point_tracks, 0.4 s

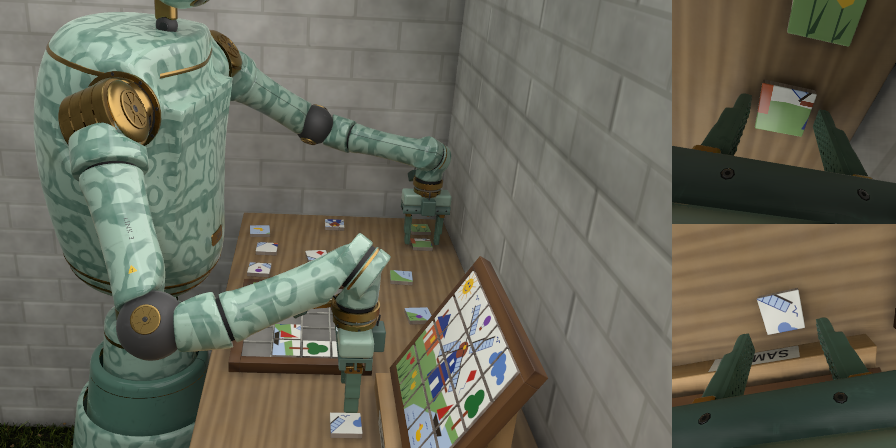R 20 250 1059, -5 92 40, -5 -40 91, 60. L 207 36 1693, -5 92 40, 100 3 6, 60. Base. Camera 1504, 5 -91 -40
0: (353.5, 320.1, 1.012)
1: (350.4, 405.6, 1.023)
2: (346.8, 372.8, 1.096)
10: (426.0, 191.3, 1.646)
11: (437.3, 238.3, 1.696)
12: (404.4, 237.4, 1.691)
base: (0.000, 0.000, 0.000)

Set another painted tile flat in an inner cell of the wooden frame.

0: (353.5, 320.2, 1.012)
1: (350.4, 405.6, 1.023)
2: (346.8, 372.9, 1.096)
10: (425.9, 192.2, 1.646)
11: (433.9, 239.0, 1.696)
12: (407.7, 238.4, 1.691)
